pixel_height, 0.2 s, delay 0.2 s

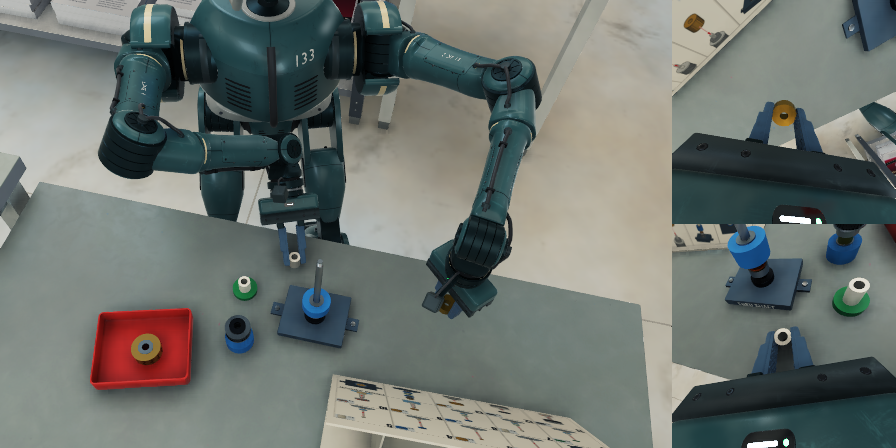R -12 1017 564, 15 63 -76, -98 0 -19, 20. L 254 922 434, 0 100 1, -55 -1 84, 29. Base. Camera 1037, 6 84 53, 100 -7 0

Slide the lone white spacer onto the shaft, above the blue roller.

R296248076500500500493 L447302115500500500491 B500500500
